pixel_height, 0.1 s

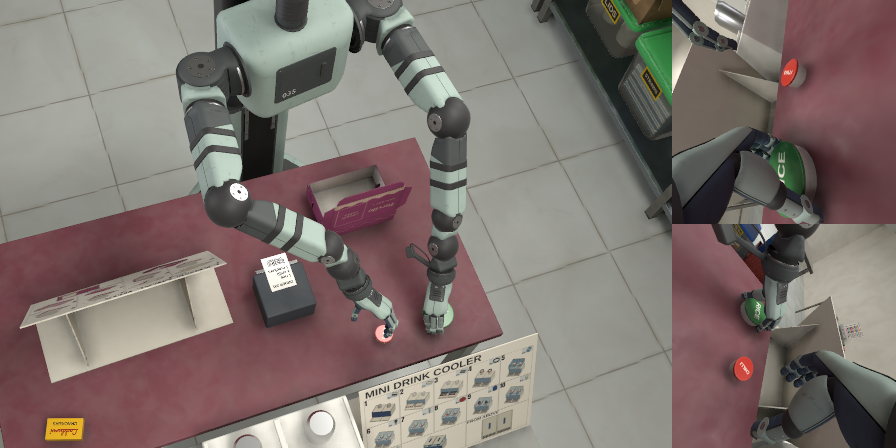R 269 1764 618, -7 95 -29, 97 -1 -26, 64, tips 12 1 105, 17 77 105, 4 77 105, -10 78 102. L 440 1863 677, 29 95 -8, 27 0 96, 74, tips 13 7 104, 18 -83 106, 3 -76 105, -10 -76 102. Base. Camera 1876, 10 90 44, 99 -11 0

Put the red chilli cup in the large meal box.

R383323085500500500501t500500500i500500500m500500500r500500500 L435314012500500500485t500494502i500502501m500505500r500501500 B500500500
